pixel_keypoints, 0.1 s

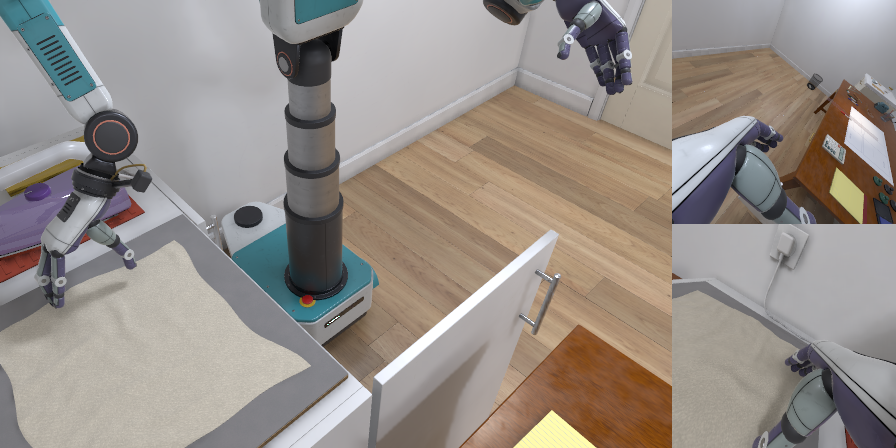R -362 85 818, 12 83 54, -72 45 -52, 93, tips 15 -10 122, 21 103 119, 4 105 123, -13 105 119, -28 102 98. L 397 -241 839, -27 92 -27, -91 -34 -23, 93, tips 15 10 122, 21 -103 119, 4 -105 123, -13 -106 119, -28 -102 98. Camera 1491, 0 -73 -68

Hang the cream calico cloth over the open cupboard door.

R229487506t500500500 L767169500
